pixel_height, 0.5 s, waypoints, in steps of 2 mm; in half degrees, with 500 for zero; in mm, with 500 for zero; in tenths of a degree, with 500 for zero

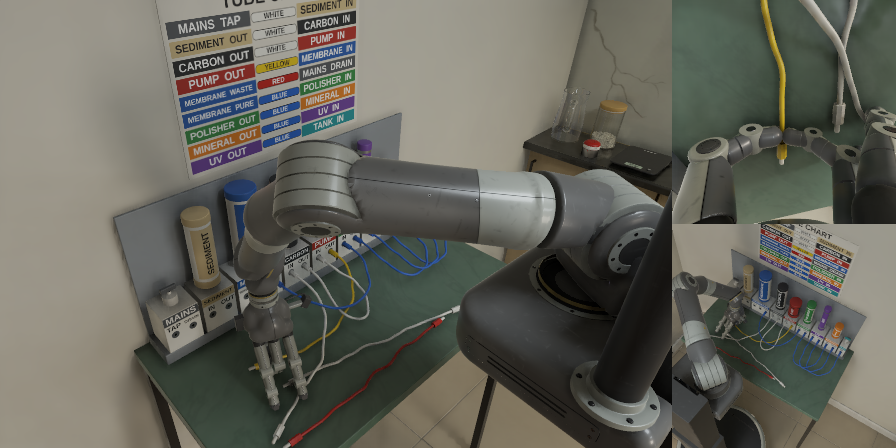R -144 848 736, 3 100 -6, 41 -7 -91, 0, tips 0 -14 157, 30 111 168, 0 8 158, -30 110 169. Base. Camera 1715, 0 55 84, 100 0 0

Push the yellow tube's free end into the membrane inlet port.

R269345460t500516491i500491505m500477485r500497502
